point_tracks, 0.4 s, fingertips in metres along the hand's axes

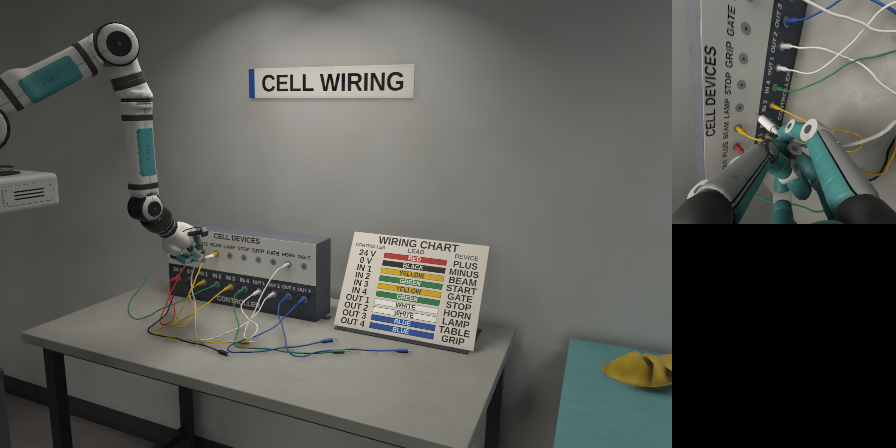R -399 103 1629, 40 58 71, -81 58 -2, 16, tips 0 28 98, 5 -5 142, -7 -11 122, -6 3 142, -26 -8 109. Base. Camera 643, 1 -98 -20
0: (174.6, 234.9, 1.544)
1: (204.3, 254.5, 1.630)
2: (194.3, 261.5, 1.629)
3 thumb: (0.000, 0.028, 0.098)
4 index: (0.005, -0.005, 0.142)
5 middle: (-0.007, -0.011, 0.122)
6 ring: (-0.006, 0.003, 0.142)
7 little: (-0.026, -0.008, 0.109)
base: (0.000, 0.000, 0.000)

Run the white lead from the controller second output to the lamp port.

0: (192.7, 238.1, 1.631)
1: (216.8, 255.4, 1.725)
2: (207.2, 262.7, 1.720)
3 thumb: (0.000, 0.028, 0.100)
4 index: (-0.003, 0.000, 0.137)
5 middle: (-0.009, -0.013, 0.118)
6 ring: (0.002, -0.005, 0.135)
7 little: (-0.026, -0.008, 0.108)
